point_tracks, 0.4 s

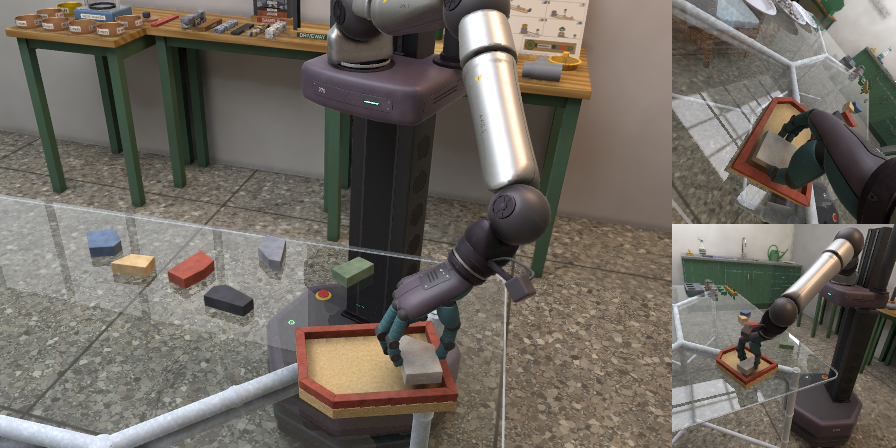R 115 178 867, -2 86 51, -99 4 -10, 46, tips 15 15 124, 24 76 126, 7 77 125, -10 43 56, -22 42 51. Base. Camera 659, 2 -86 -51
0: (425.6, 281.2, 0.805)
1: (440.9, 349.8, 0.870)
2: (394.1, 352.6, 0.864)
3: (0.015, 0.015, 0.124)
4: (0.024, 0.076, 0.126)
5: (0.007, 0.077, 0.125)
6: (-0.010, 0.043, 0.056)
7: (-0.022, 0.042, 0.051)
base: (0.000, 0.000, 0.000)

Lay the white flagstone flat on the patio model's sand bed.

0: (426.7, 289.3, 0.810)
1: (436.7, 357.3, 0.874)
2: (400.6, 359.5, 0.869)
3: (0.016, 0.033, 0.121)
4: (0.023, 0.067, 0.124)
5: (0.006, 0.068, 0.123)
6: (-0.010, 0.043, 0.055)
